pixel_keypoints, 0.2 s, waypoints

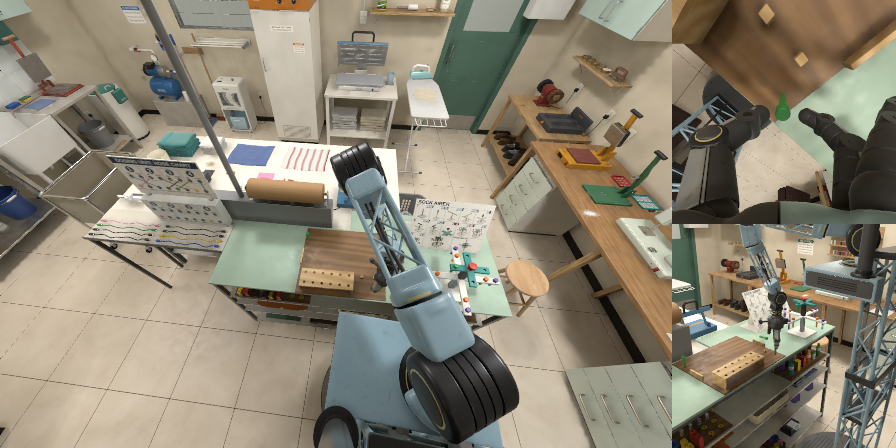R 233 307 1145, 1 58 81, 77 -52 36, 37, tips 0 -31 176, 30 122 159, 0 30 178, -30 124 157. Base. Camera 2090, 0 -59 -81

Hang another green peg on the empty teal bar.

R549576505542593508547586501t500509500i500503498m500489500r500500500 B500500500
